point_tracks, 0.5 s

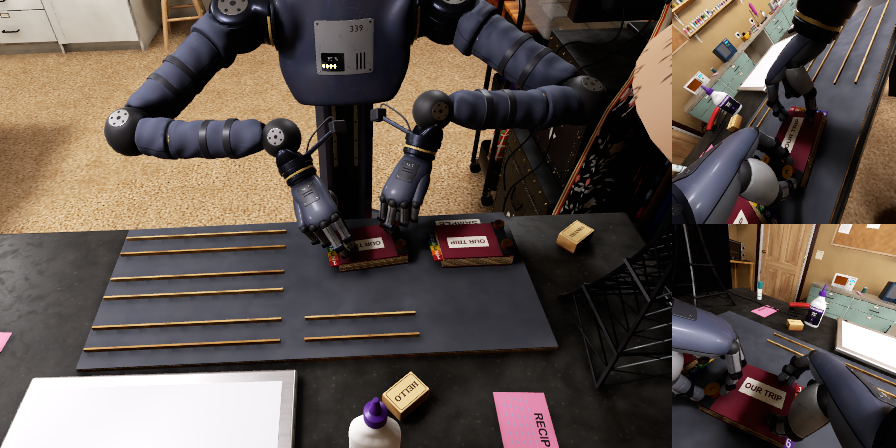R 20 28 972, 47 66 58, 15 59 -79, 47, tips 16 16 124, 23 78 125, 6 78 125, -10 40 66, -22 40 59. L 114 -3 1001, 4 74 68, 52 -59 62, 16, tips 15 -31 125, 24 -62 126, 7 -62 126, -10 -40 66, -22 -39 60. Base. Camera 1491, -4 -74 -68
0: (314.4, 193.4, 0.902)
1: (342.8, 227.3, 0.999)
2: (348.7, 249.1, 0.946)
3: (0.016, 0.016, 0.124)
4: (0.023, 0.078, 0.125)
5: (0.006, 0.078, 0.125)
6: (-0.010, 0.040, 0.066)
7: (-0.022, 0.040, 0.059)
10: (396.5, 171.6, 0.920)
11: (397.9, 216.1, 1.012)
12: (389.6, 227.0, 0.990)
13: (0.015, -0.031, 0.125)
14: (0.024, -0.062, 0.126)
15: (0.007, -0.062, 0.126)
16: (-0.010, -0.040, 0.066)
17: (-0.022, -0.039, 0.060)
base: (0.000, 0.000, 0.000)

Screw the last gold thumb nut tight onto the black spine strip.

0: (315.0, 198.0, 0.910)
1: (342.6, 231.1, 1.008)
2: (348.7, 254.3, 0.951)
3: (0.008, 0.011, 0.124)
7: (-0.022, 0.040, 0.060)
10: (396.4, 172.5, 0.921)
11: (397.2, 219.7, 1.007)
12: (390.6, 224.9, 0.997)
13: (0.020, -0.065, 0.108)
14: (0.021, -0.045, 0.118)
15: (0.005, -0.047, 0.118)
16: (-0.010, -0.040, 0.061)
17: (-0.021, -0.039, 0.056)
